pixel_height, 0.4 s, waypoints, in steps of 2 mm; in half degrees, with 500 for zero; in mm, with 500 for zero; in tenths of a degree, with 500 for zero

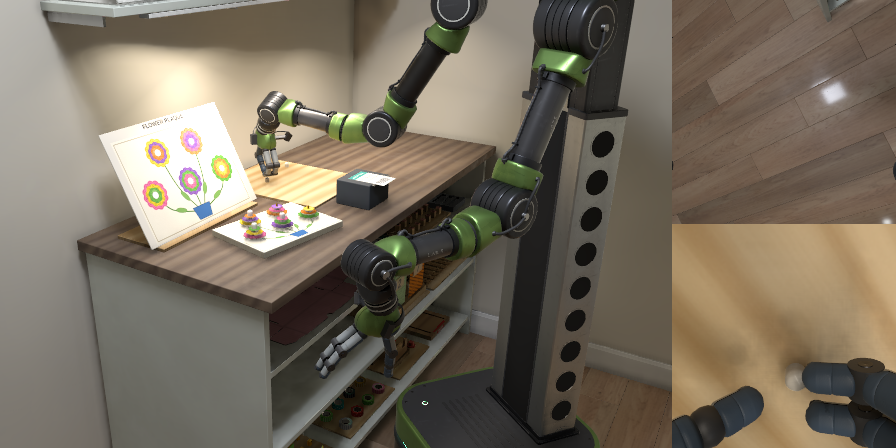R -209 708 2090, 0 100 -1, 46 -1 -89, 20, tips 0 -19 130, 12 18 131, -12 18 131. L 47 773 1137, -34 94 -1, 86 31 40, 126, tips 0 75 145, 12 -74 147, -12 -74 147. Base. Camera 1538, 0 39 92, 100 -1 0

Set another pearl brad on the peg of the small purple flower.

R265174414501500500501t500499500i500500500m500500500 L356368383 B500500500
